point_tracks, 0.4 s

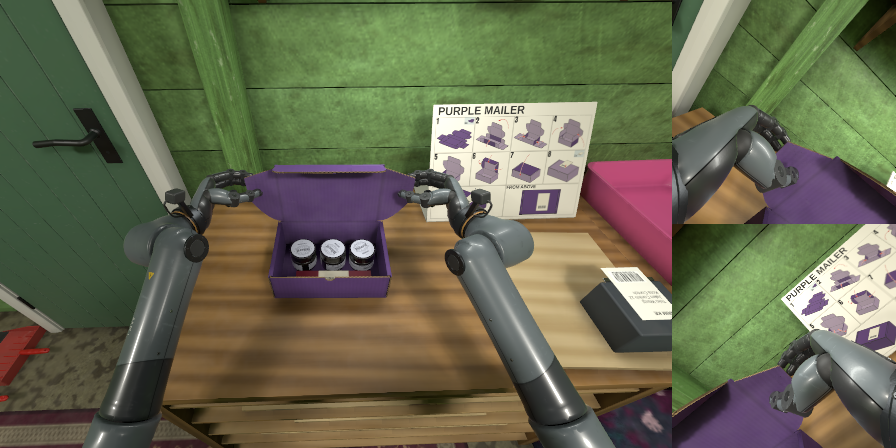R 159 -80 642, -85 -19 50, 50 -62 61, 36, tips 16 21 123, 26 73 124, 6 72 125, -13 40 67. L -184 -81 643, 85 -20 49, 50 61 -61, 35, tips 17 -21 123, 26 -73 125, 6 -73 124, -13 -40 67. Base. Head 0 45. Camera 580, 0 -71 -71
0: (468.4, 194.0, 0.583)
1: (404.2, 193.1, 0.625)
2: (413.1, 179.1, 0.659)
3: (0.016, 0.021, 0.123)
4: (0.026, 0.073, 0.124)
5: (0.006, 0.072, 0.125)
6: (-0.013, 0.040, 0.067)
10: (189.2, 194.0, 0.584)
11: (254.0, 192.4, 0.626)
12: (245.7, 178.8, 0.660)
13: (0.017, -0.021, 0.123)
14: (0.026, -0.073, 0.125)
15: (0.006, -0.073, 0.124)
16: (-0.013, -0.040, 0.067)
base: (0.000, 0.000, 0.000)
head: (0.001, 0.785)

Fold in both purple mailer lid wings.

0: (468.3, 193.9, 0.583)
1: (404.1, 193.1, 0.625)
2: (413.1, 179.0, 0.659)
10: (188.8, 193.9, 0.584)
11: (253.6, 192.4, 0.626)
12: (245.3, 178.7, 0.660)
15: (0.006, -0.072, 0.124)
